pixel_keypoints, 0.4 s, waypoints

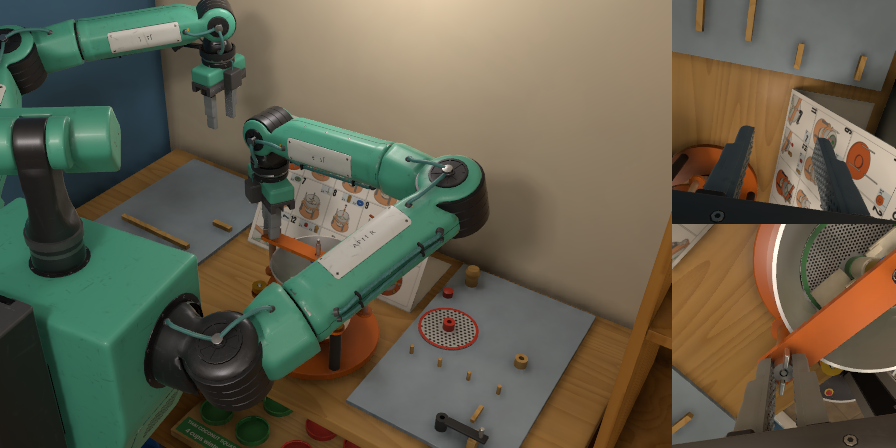R -120 9 1510, -3 81 58, 44 53 -72, 14. L -232 -218 1635, -3 81 59, 54 -48 69, 47. Base. Camera 1108, 3 -81 -58

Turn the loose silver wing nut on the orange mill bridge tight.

R434425500442493508428519492 L382258500 B500500500
